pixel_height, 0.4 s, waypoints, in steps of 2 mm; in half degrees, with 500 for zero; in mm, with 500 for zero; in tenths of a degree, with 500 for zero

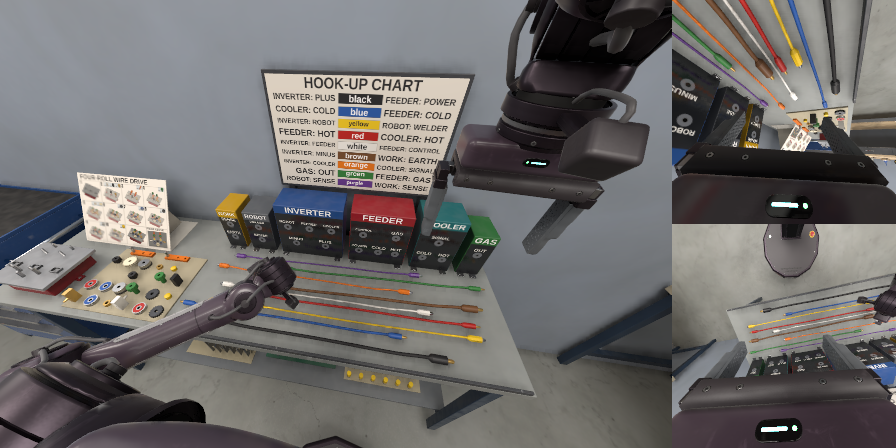R 178 192 203, 1 100 2, -96 1 27, 110. L -237 558 386, -52 73 45, -63 3 -78, 110. Base. Camera 1609, 0 66 75, 100 0 0

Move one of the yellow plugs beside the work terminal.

R430226658532466495500 L254279525 B500500500
